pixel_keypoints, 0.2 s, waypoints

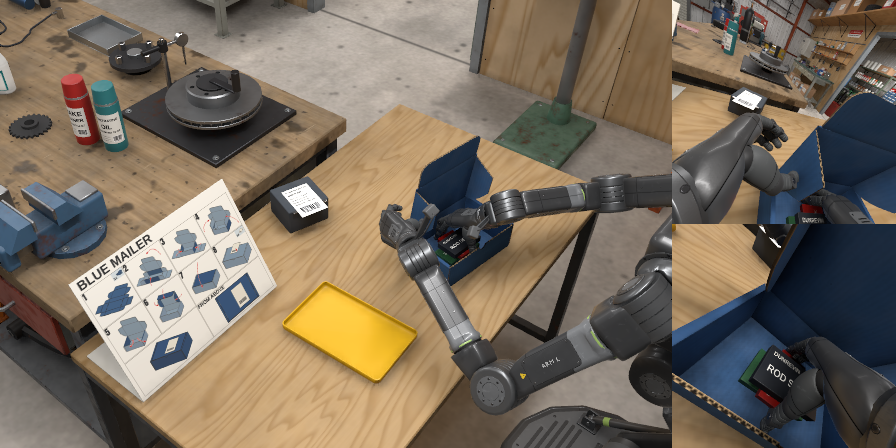R 308 58 1826, -2 72 69, -72 -49 49, 96, tips 15 -12 123, 21 105 124, 4 106 126, -12 107 122, -28 105 102. L 177 -18 1699, 45 -19 87, 85 41 -34, 47, tips 14 -17 124, 21 -81 126, 4 -77 126, -13 -79 122, -28 -102 104. Base. Camera 2093, 0 -74 -68

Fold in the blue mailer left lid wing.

R624483503636551502600518503t501501500i500500500m502502500r500500500l500500500 L555493508587490505566474505t501498501i500505500m500506500r500505500l500500500 B500500500
